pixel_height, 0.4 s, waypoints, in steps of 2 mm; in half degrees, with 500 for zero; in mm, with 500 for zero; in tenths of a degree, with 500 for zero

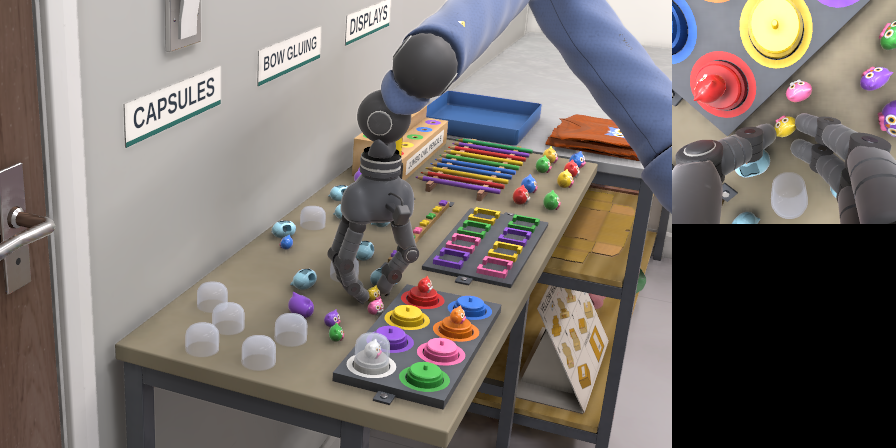R 85 647 1366, -1 100 0, -94 -1 -35, 18, tips 0 -20 176, 15 21 179, -15 19 178. Base. Camera 1452, 2 37 93, 100 -5 0

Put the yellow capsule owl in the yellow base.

R382270419500500500485t500504499i500496499m500499499 B500500500
